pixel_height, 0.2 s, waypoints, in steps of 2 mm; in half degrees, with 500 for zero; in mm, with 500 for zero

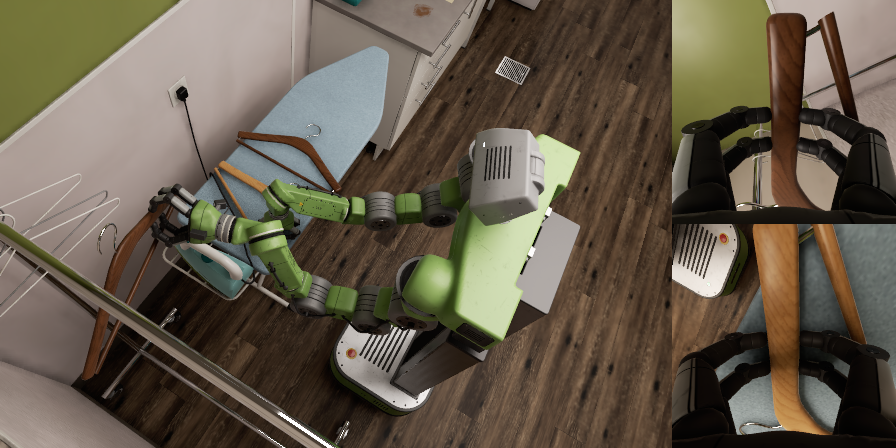R -53 1378 674, -1 100 1, -100 0 -7, 29, tips 18 -23 129, 18 21 130, -18 23 131, -18 -23 130. L -307 894 480, -98 0 21, -10 89 -45, 24, tips 18 21 129, 18 -19 129, -18 -19 129, -18 22 129. Camera 2257, 9 88 46, 100 -10 0

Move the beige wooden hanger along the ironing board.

R278232444500500500501t500499500i500500499m500500499r500500500 L142206701498502501485t500484491i500524486m500525484r500472481
